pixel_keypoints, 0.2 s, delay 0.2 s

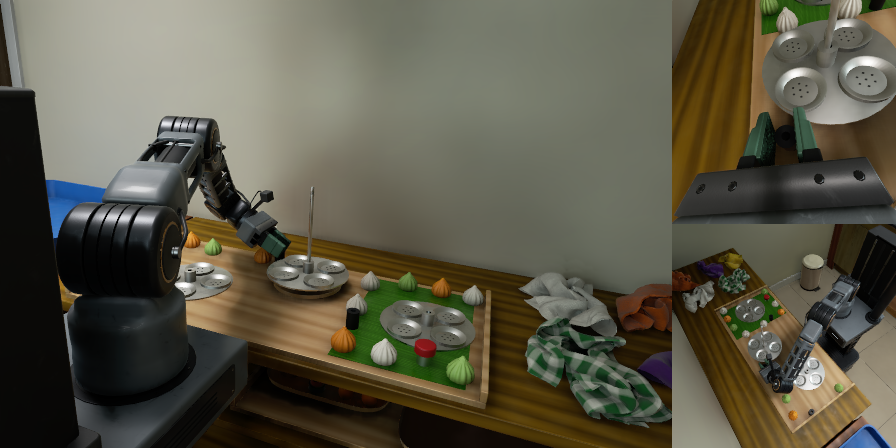R -138 58 1120, 79 61 -9, -31 27 -91, 24. Base. Camera 466, 7 -95 -30

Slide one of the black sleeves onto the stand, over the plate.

R408448480447490471444493490 B500500500
